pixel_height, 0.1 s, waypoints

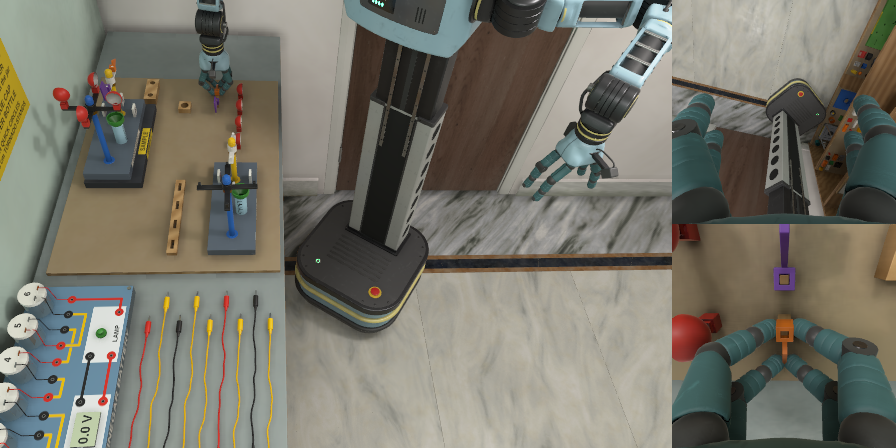R -260 1101 1340, 0 100 3, -100 0 -8, 8, tips 18 -11 130, 19 13 130, -19 8 131, -19 -7 131. L 530 815 765, 0 100 0, -95 0 -33, 112, tips 19 66 131, 19 -66 131, -19 -66 131, -19 66 131. Base. Camera 1139, 7 79 61, 100 -8 0

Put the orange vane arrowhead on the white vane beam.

R215080067500500500492t500514494i500480490m500478488r500520488 L560182324500501500500 B499500500
